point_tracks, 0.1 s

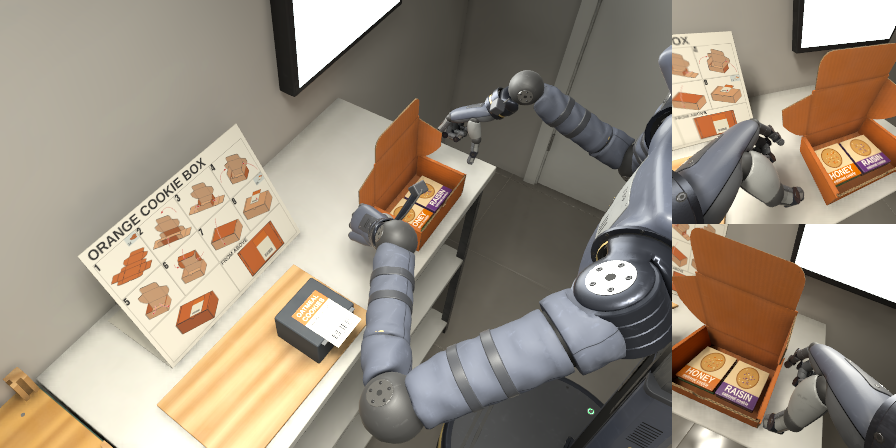R 276 -172 1421, -19 82 55, -82 -44 38, 52, tips 15 1 124, 15 93 126, 6 44 74, -10 40 66, -21 39 60. L 98 2 1268, 36 17 92, 80 45 -40, 47, tips 15 -5 125, 15 -89 126, 6 -44 74, -10 -40 67, -21 -39 59. Base. Camera 1962, -2 -63 -78
0: (467.8, 103.1, 1.355)
1: (465.9, 156.3, 1.407)
2: (438.6, 144.2, 1.434)
3: (0.015, 0.001, 0.124)
4: (0.015, 0.093, 0.126)
5: (0.006, 0.044, 0.074)
6: (-0.010, 0.040, 0.066)
7: (-0.021, 0.039, 0.060)
10: (363.9, 213.4, 1.158)
11: (395.1, 231.2, 1.255)
12: (368.8, 216.9, 1.281)
13: (0.015, -0.005, 0.125)
14: (0.015, -0.089, 0.126)
15: (0.006, -0.044, 0.074)
16: (-0.010, -0.040, 0.067)
17: (-0.021, -0.039, 0.059)
base: (0.000, 0.000, 0.000)

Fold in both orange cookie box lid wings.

0: (465.7, 107.8, 1.359)
1: (463.9, 160.7, 1.411)
2: (436.7, 148.4, 1.439)
4: (0.015, 0.093, 0.125)
5: (0.006, 0.044, 0.073)
10: (347.1, 214.8, 1.161)
11: (384.1, 226.4, 1.255)
12: (358.2, 211.2, 1.283)
13: (0.015, -0.004, 0.125)
14: (0.015, -0.090, 0.126)
